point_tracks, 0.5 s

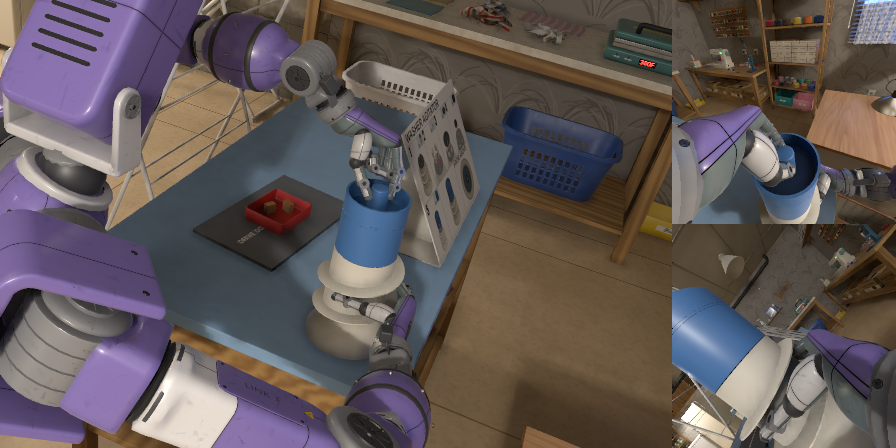R 53 104 1182, -60 -50 63, 80 -28 53, 96, tips 14 -14 122, 21 103 125, 4 100 127, -13 116 116. L 68 -50 1100, 3 100 7, -93 6 -35, 11, tips 15 -29 123, 15 -67 125, 6 -45 63, -10 -43 56. Base. Camera 807, 17 -84 -52
0: (412.9, 325.2, 1.106)
1: (338.9, 295.2, 1.151)
2: (391.7, 273.0, 1.213)
3: (0.014, -0.014, 0.122)
4: (0.021, 0.103, 0.125)
5: (0.004, 0.100, 0.127)
6: (-0.013, 0.116, 0.116)
10: (375.4, 115.2, 1.091)
11: (368.7, 191.9, 1.094)
12: (386.6, 191.0, 1.106)
13: (0.015, -0.029, 0.123)
14: (0.015, -0.067, 0.125)
15: (0.006, -0.045, 0.063)
16: (-0.010, -0.043, 0.056)
base: (0.000, 0.000, 0.000)

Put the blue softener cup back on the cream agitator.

0: (412.6, 325.2, 1.107)
1: (341.0, 294.2, 1.154)
2: (389.1, 273.8, 1.211)
3: (0.012, 0.014, 0.127)
4: (0.021, 0.096, 0.127)
5: (0.005, 0.088, 0.127)
6: (-0.012, 0.112, 0.118)
10: (373.2, 124.7, 1.101)
11: (369.6, 200.5, 1.106)
12: (381.2, 199.9, 1.113)
13: (0.021, -0.072, 0.101)
14: (0.024, -0.021, 0.100)
